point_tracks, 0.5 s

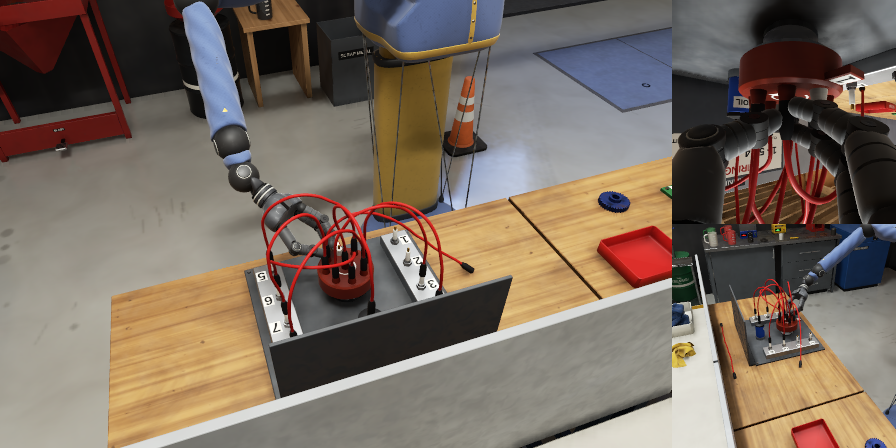R -33 59 1224, 74 67 -6, 58 -59 56, 5, tips 0 -13 175, 15 13 176, -15 16 178. Base. Camera 1003, -4 -74 -67
0: (285.5, 214.6, 1.231)
1: (318.5, 250.4, 1.217)
2: (324.6, 244.1, 1.231)
3: (0.000, -0.013, 0.175)
4: (0.015, 0.013, 0.176)
5: (-0.015, 0.016, 0.178)
base: (0.000, 0.000, 0.000)

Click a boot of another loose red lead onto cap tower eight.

0: (285.5, 213.7, 1.229)
1: (319.1, 249.1, 1.218)
2: (323.9, 244.0, 1.229)
3: (0.000, 0.004, 0.167)
4: (0.015, 0.000, 0.171)
5: (-0.015, 0.001, 0.172)
